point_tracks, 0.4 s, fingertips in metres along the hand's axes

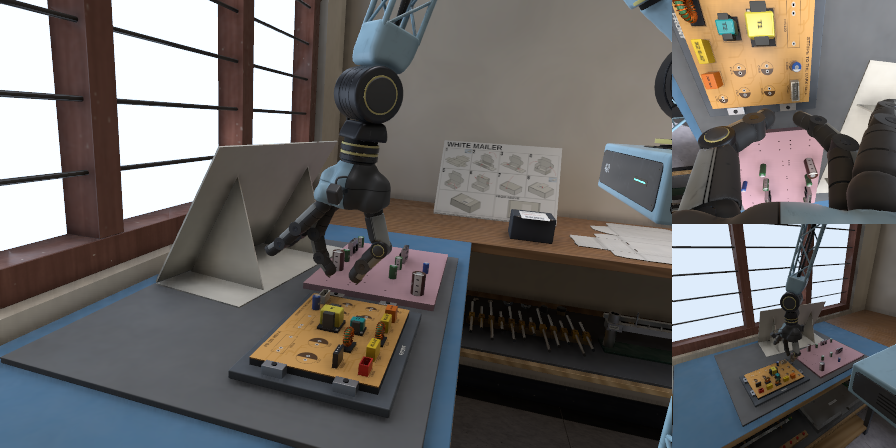R 12 71 745, -13 96 26, -91 -22 36, 24, tips 0 -24 176, 30 121 161, 0 22 178, -30 122 160. Base. Camera 330, 6 -97 -23
0: (352.3, 195.2, 0.713)
1: (354.4, 268.9, 0.737)
2: (330.4, 262.3, 0.752)
3 thumb: (0.000, -0.024, 0.176)
4 index: (0.030, 0.121, 0.161)
5 middle: (0.000, 0.022, 0.178)
6 ring: (-0.030, 0.122, 0.160)
base: (0.000, 0.000, 0.000)

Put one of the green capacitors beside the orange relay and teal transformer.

0: (387.2, 190.3, 0.807)
1: (386.4, 256.9, 0.823)
2: (372.8, 248.6, 0.860)
3 thumb: (0.000, -0.025, 0.176)
4 index: (0.030, 0.126, 0.157)
5 middle: (0.000, 0.023, 0.178)
6 ring: (-0.030, 0.125, 0.156)
